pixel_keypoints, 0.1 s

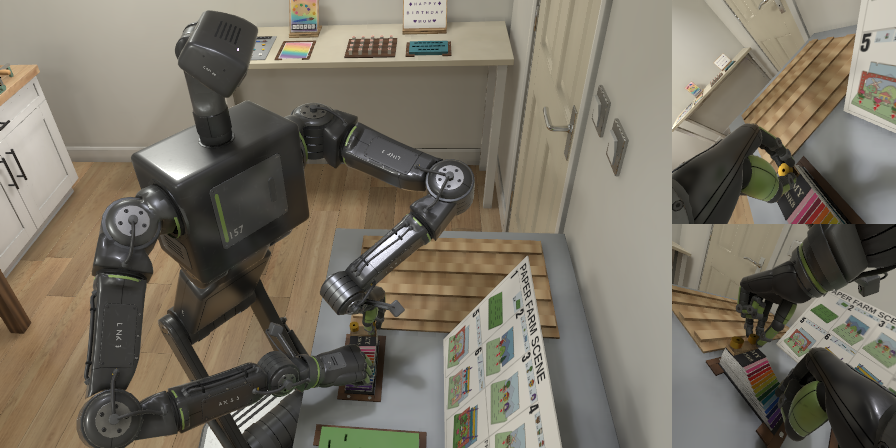R 44 310 1251, 34 51 79, 86 -51 -4, 0, tips 21 44 80, 17 48 125, 6 44 74, -10 40 66, -22 38 60. L 81 221 1310, 8 78 62, -40 60 -70, 9, tips 16 -34 124, 24 -54 125, 6 -62 125, -10 -43 56, -22 -42 51. Base. Camera 1069, -7 -78 -63

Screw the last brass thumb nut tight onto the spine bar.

R501690500t500500500i500500500m500500500r500500500l500500500 L532592500532653504538647495t497485495i499506497m500509496r500501500l500500500 B500500500
